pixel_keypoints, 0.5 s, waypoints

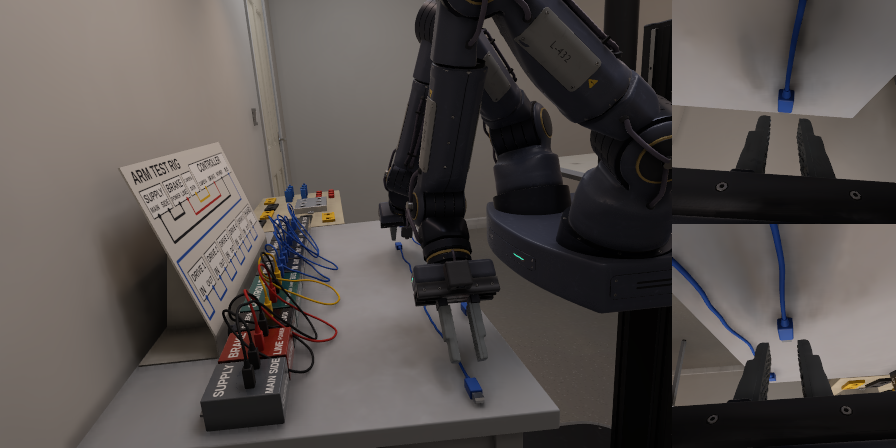R 168 28 1135, 7 56 83, -99 11 1, 24. L 174 169 573, 7 89 -46, 99 -10 -3, 24. Base. Camera 371, -10 -96 -25

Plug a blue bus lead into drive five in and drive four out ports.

R563487524570524522553527522 L613597493650724492617729489
